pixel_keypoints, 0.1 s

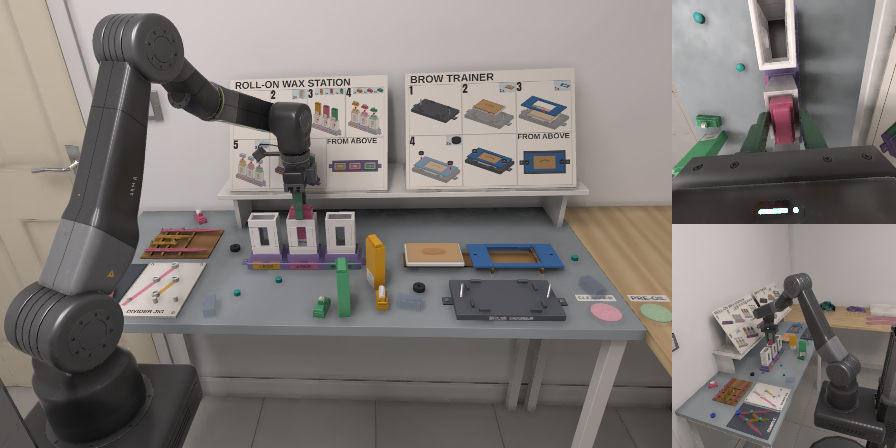R -86 -34 1127, 5 88 48, 8 -48 87, 38. Base. Camera 1504, -5 -88 -48

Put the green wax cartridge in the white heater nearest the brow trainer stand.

R459407498462484498466468498
